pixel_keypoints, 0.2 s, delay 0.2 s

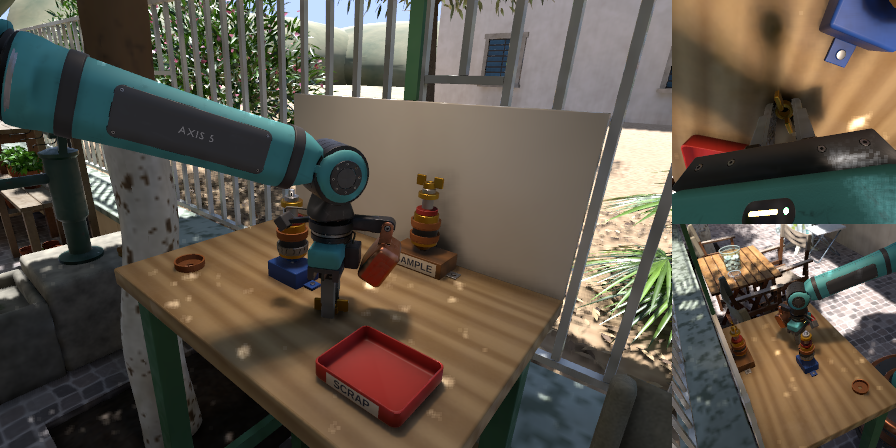R -9 133 650, -2 93 35, 21 -34 92, 23. Camera 366, 2 -94 -35

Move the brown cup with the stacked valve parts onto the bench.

R495518500487647452500595543
